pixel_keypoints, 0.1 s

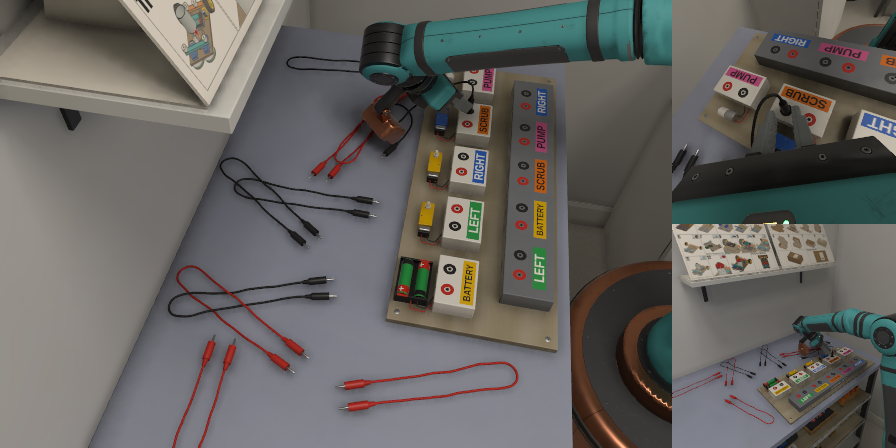R 233 -230 1185, 67 20 71, 39 72 -58, 22. Camera 852, 0 -63 -78

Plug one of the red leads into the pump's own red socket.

R578239464611277466620299464
